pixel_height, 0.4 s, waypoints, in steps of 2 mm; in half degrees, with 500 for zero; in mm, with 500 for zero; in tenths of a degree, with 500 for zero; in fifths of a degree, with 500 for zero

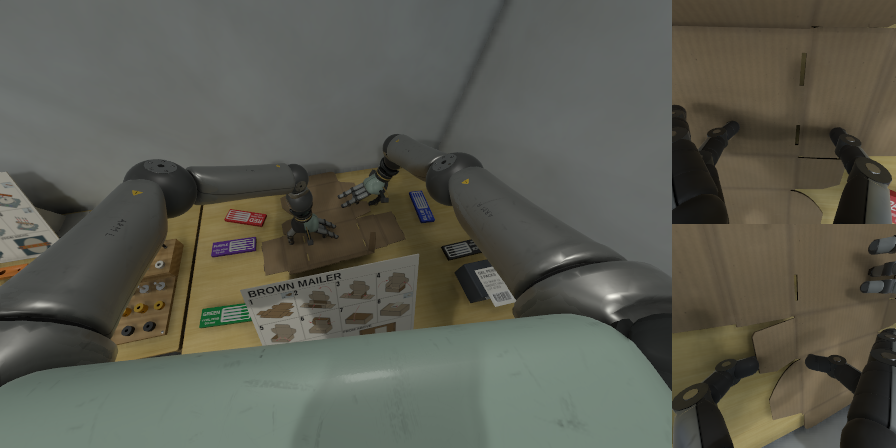R 106 715 559, -39 91 -11, -88 -41 -25, 48, tips 0 -36 130, 23 101 131, 0 30 130, -23 101 131. L -105 738 415, 1 100 0, -98 1 -22, 106, tips 0 64 145, 23 -102 129, 0 -60 147, -23 -103 129. Base. Head -6 57. Camera 1537, 0 84 54, 100 0 0

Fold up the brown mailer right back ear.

R351202425498499502489t500511497i500502498m500500500r500502498 L307239394499502501485t500494501i500500501m500511502r500501500 B500500500
